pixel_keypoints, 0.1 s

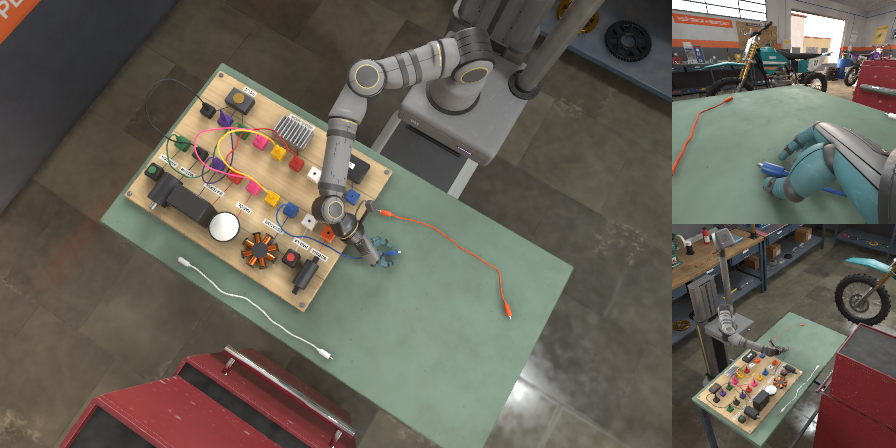R 138 75 1177, 69 6 72, 16 96 -23, 16, tips 13 19 104, 13 60 105, 5 37 62. Base. Camera 1159, 0 -24 -97

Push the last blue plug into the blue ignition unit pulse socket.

R522541503550530504554554502t500500500i500500500m500500500 B500500500
